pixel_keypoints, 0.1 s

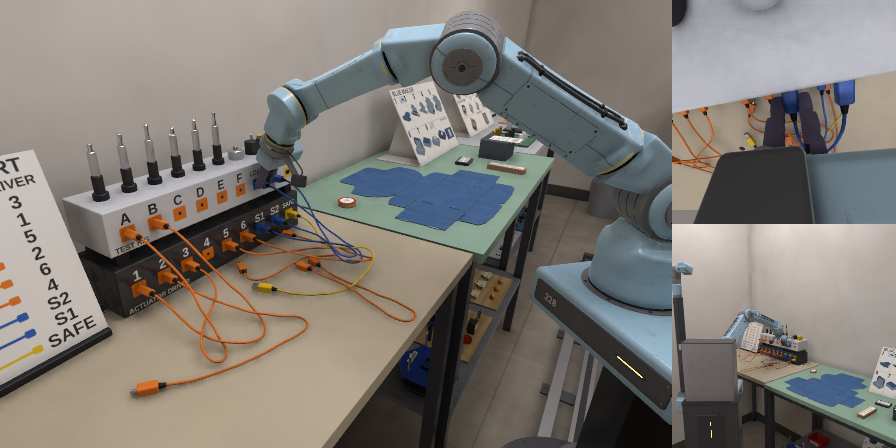R -161 -92 933, -41 68 61, 56 -34 76, 15. Base. Camera 1325, 1 -91 -41

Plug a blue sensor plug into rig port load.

R444370499422438505429434493 B500500500
